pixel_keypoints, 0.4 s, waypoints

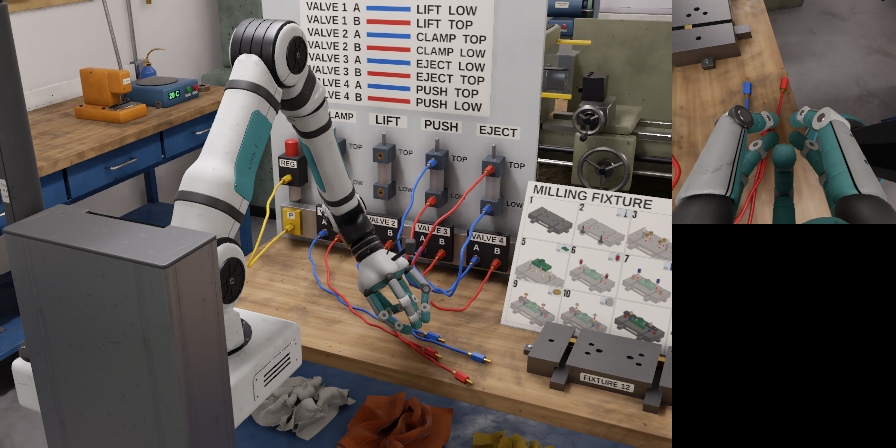R 143 186 1450, 51 84 -18, -83 54 16, 24, tips 0 -24 147, 23 -7 147, 8 12 147, 12 -17 93, -14 -4 146. Base. Camera 799, -3 -93 -38

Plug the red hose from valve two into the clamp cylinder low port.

R566593507608663491587684497t500500500i500500500m500500500r500500501l500500500 B500500500
